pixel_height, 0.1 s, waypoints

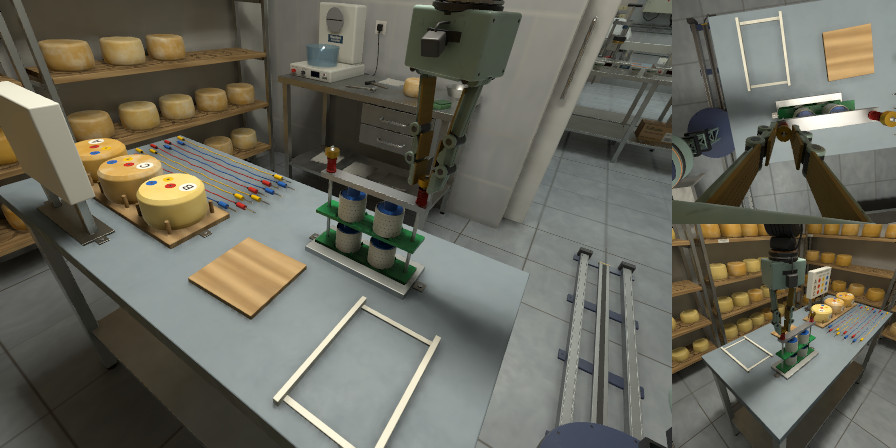R 171 247 526, 0 100 0, -64 0 77, 28. Base. Camera 496, 3 56 83, 100 -6 0

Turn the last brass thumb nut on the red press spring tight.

R427173249500577500494 B500500500
